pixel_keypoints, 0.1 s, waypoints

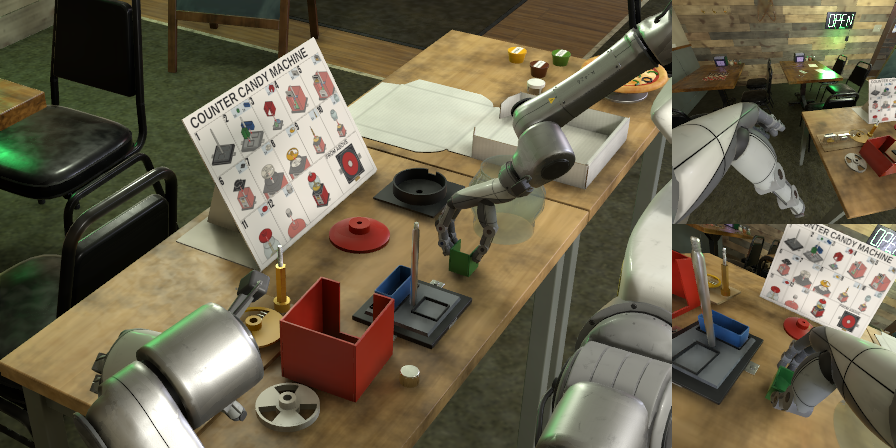R 223 47 1866, -13 93 33, -85 -27 44, 35, tips 15 26 133, 25 77 135, 6 77 134, -12 77 131. L -151 160 1050, 22 44 87, 91 22 -34, 104, tips 9 10 133, 25 -112 135, 6 -113 135, -11 -113 131. Base. Camera 1092, 0 -84 -54

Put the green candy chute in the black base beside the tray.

R638428494636530496615521493t501521495i499488497m500494498r500496499 L299680499401767500293717500t500500500m500500500 B500500500
